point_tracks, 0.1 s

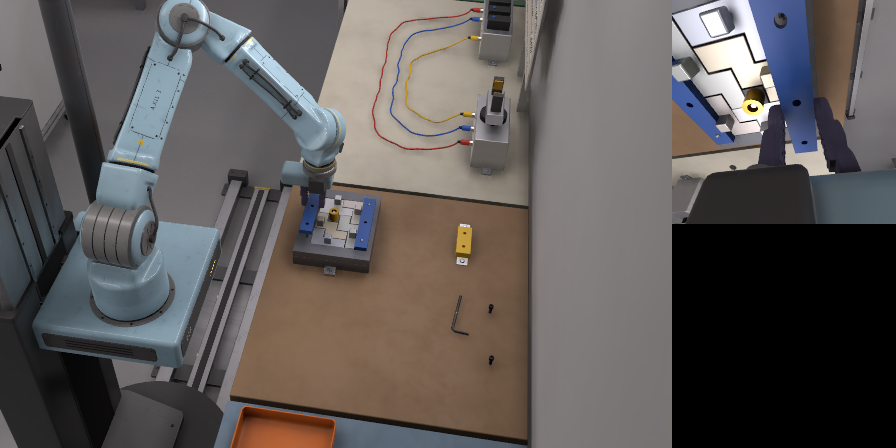R -35 -48 1800, -2 71 70, -99 -13 10, 25. Base. Camera 2163, 2 -71 -70
0: (318.8, 156.8, 1.716)
1: (328.9, 201.6, 1.798)
2: (307.7, 198.8, 1.803)
base: (0.000, 0.000, 0.000)

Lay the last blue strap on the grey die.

0: (317.7, 157.6, 1.717)
1: (322.1, 201.6, 1.800)
2: (312.8, 200.3, 1.803)
